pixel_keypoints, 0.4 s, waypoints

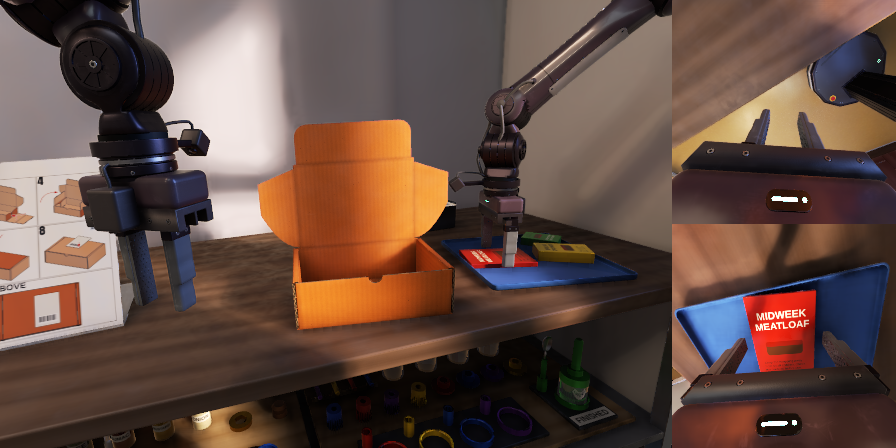R 337 56 767, 5 97 26, 5 -26 97, 110. L -172 70 367, 5 96 26, 94 4 -34, 40. Base. Camera 293, -5 -97 -26

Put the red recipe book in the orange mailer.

R662459502671560498646527506 L306424499 B500500500
